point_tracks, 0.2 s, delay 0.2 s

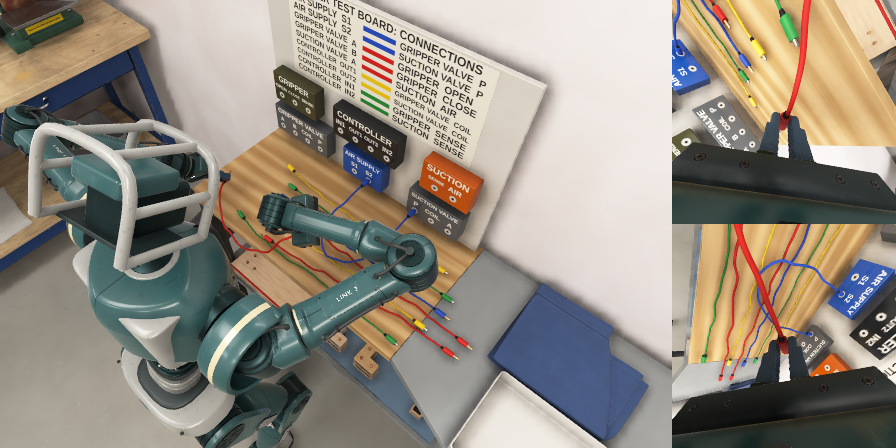R -22 11 1108, 49 17 85, -6 -97 23, 13. L -336 -140 1381, 63 16 76, -78 15 61, 13. Base. Camera 1105, -1 -59 -81
0: (298.1, 218.3, 1.006)
1: (326.3, 234.0, 1.104)
2: (325.6, 220.8, 1.112)
10: (188.1, 166.4, 1.289)
11: (219.6, 177.6, 1.391)
12: (226.5, 175.3, 1.371)
base: (0.000, 0.000, 0.000)

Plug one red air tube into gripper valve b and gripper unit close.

0: (297.6, 218.1, 1.006)
1: (325.8, 231.3, 1.106)
2: (325.4, 223.2, 1.110)
10: (187.9, 166.4, 1.290)
11: (220.7, 177.1, 1.387)
12: (224.9, 175.7, 1.375)
base: (0.000, 0.063, 0.002)
